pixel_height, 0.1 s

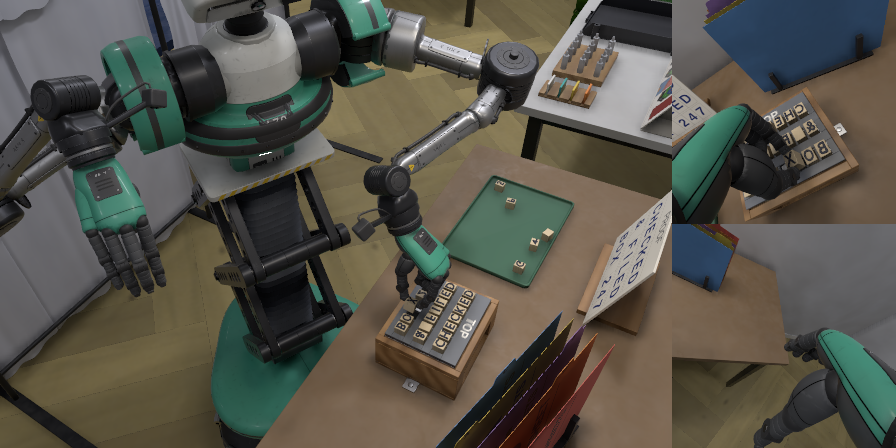R -291 589 561, 0 100 0, 48 0 -88, 96, tips 15 -12 123, 21 106 124, 4 106 125, -13 107 122, -28 104 102. L 96 829 657, -18 98 -7, -84 -12 53, 7, tips 15 -30 124, 15 -60 126, 6 -45 63, -10 -43 56, -22 -42 51. Base. Camera 954, -3 70 72, 100 5 0

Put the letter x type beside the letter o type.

R143251366t500500500i500500500m500500500r500500500 L414298124498501501493t501492498i501509497m500500501r500500500l500500500 B500500500
